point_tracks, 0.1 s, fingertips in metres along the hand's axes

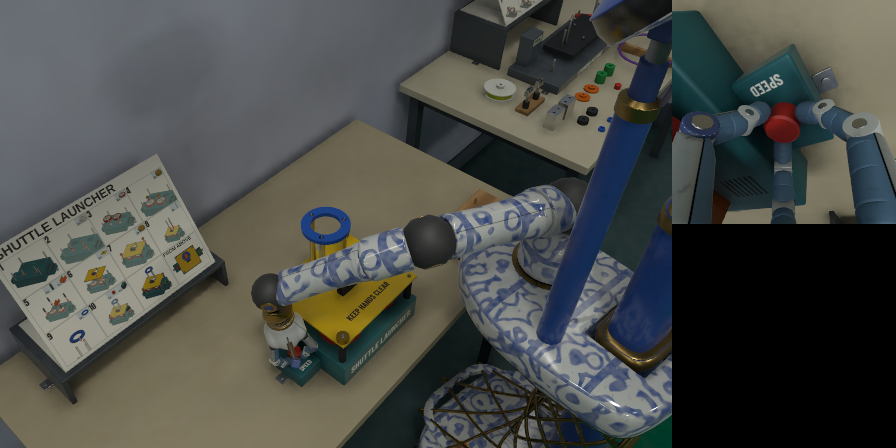R -95 288 1451, 13 62 78, -97 -7 22, 29, tips 0 -22 146, 18 10 146, -22 12 146. Base. Camera 2022, 0 -71 -70
0: (282.4, 325.0, 1.358)
1: (303.2, 352.7, 1.445)
2: (282.2, 350.2, 1.456)
3 thumb: (0.000, -0.022, 0.146)
4 index: (0.018, 0.010, 0.146)
5 middle: (-0.022, 0.012, 0.146)
base: (0.000, 0.000, 0.000)

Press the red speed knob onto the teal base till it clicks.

0: (282.2, 324.5, 1.356)
1: (303.5, 352.3, 1.444)
2: (281.8, 349.8, 1.455)
3 thumb: (0.000, -0.023, 0.146)
4 index: (0.019, 0.011, 0.146)
5 middle: (-0.023, 0.013, 0.146)
